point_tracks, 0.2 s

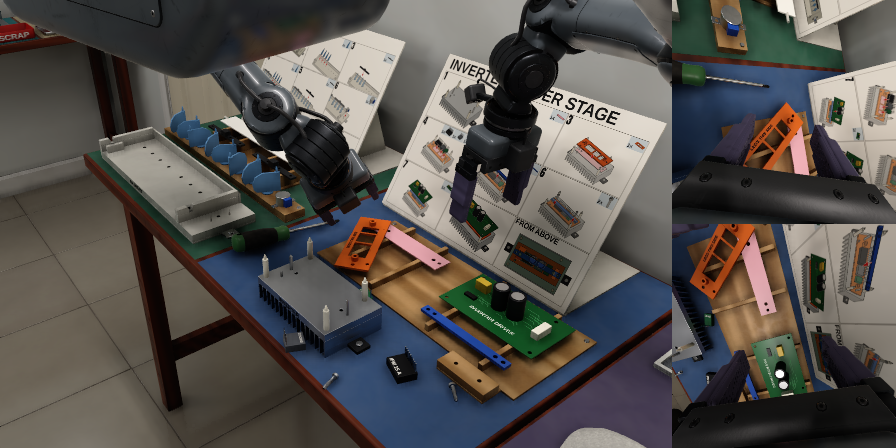R 219 -32 941, -8 80 59, 85 -25 46, 94. L 23 -34 1062, 23 30 92, 86 -51 -4, 72. Base. Camera 601, -1 -86 -51
0: (505.2, 127.9, 0.870)
1: (455.5, 210.6, 0.915)
2: (514.0, 192.0, 0.967)
10: (331.6, 175.0, 0.952)
11: (372.9, 187.8, 1.060)
12: (324.8, 216.6, 1.065)
base: (0.000, 0.000, 0.000)

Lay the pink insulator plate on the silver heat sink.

0: (505.4, 127.9, 0.870)
1: (455.7, 210.6, 0.915)
2: (514.2, 192.0, 0.967)
10: (341.1, 187.3, 0.945)
11: (385.3, 203.3, 1.049)
12: (330.5, 211.9, 1.068)
